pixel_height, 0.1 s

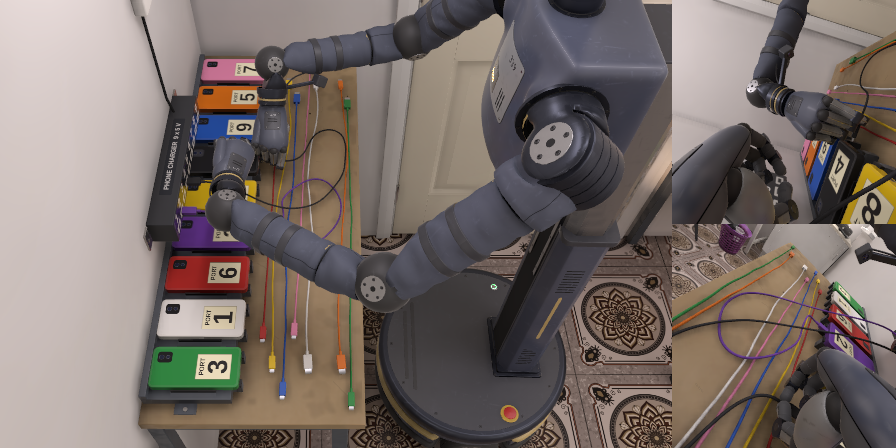R -124 1121 959, -5 100 -1, 1 -1 -100, 0, tips 18 41 107, 19 53 108, 7 45 62, -10 44 56, -22 42 51. L -214 1012 872, -41 69 59, -40 45 -80, 1, tips 17 -35 107, 18 -59 108, 6 -43 74, -10 -40 66, -21 -39 59. Base. Camera 1144, 0 82 58, 100 0 0

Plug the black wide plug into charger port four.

R277162021500500500500t501511493i502490493m500500501r500500500l500500500 L231159124508508505501t500501500i500500501m500500500r500500499l500500499 B500500500
